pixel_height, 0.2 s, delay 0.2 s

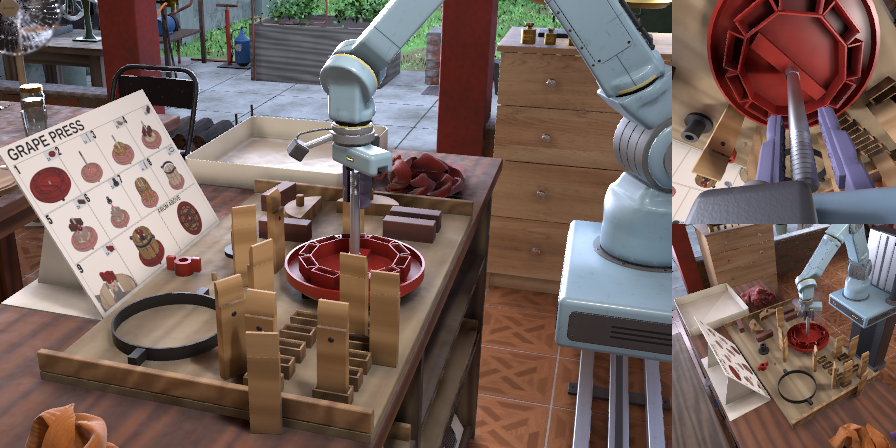R 24 450 1240, -1 100 0, 58 0 -82, 28. Base. Camera 621, 0 37 93, 100 0 0

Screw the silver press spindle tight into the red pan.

R348196171501398501500
